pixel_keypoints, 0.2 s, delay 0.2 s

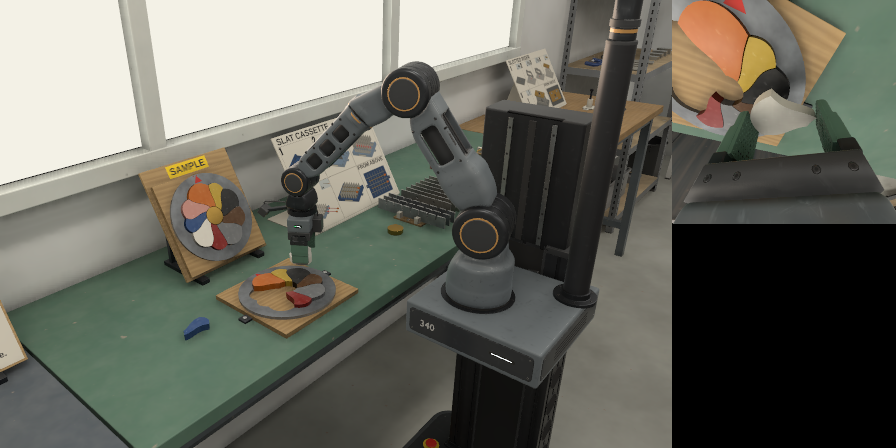R -78 64 1435, 2 90 43, 16 -43 89, 72. Base. Camera 755, -2 -90 -43

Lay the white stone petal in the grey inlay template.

R461476484461556490465534480
